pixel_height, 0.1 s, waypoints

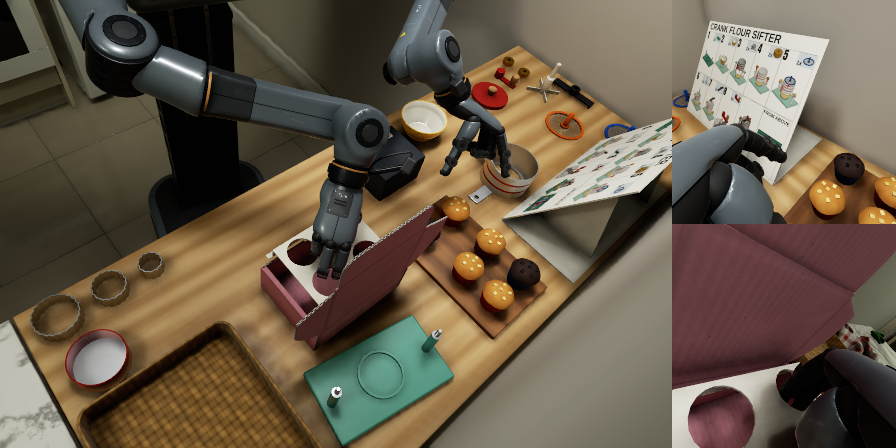R 94 709 416, -2 100 -6, -26 -6 -96, 47, tips 17 15 124, 26 79 125, 6 78 125, -13 40 64. L 350 654 591, 4 82 -57, -98 -7 -17, 71, tips 17 13 122, 29 -105 124, 6 -43 75, -13 -40 67. Base. Camera 819, 11 82 56, 99 -13 0

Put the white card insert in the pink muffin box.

R337259105499500499485t501503500i500499500m500500500r500501499 L474168165500500500501t500500500i500499500m500500500r500499500 B500500500
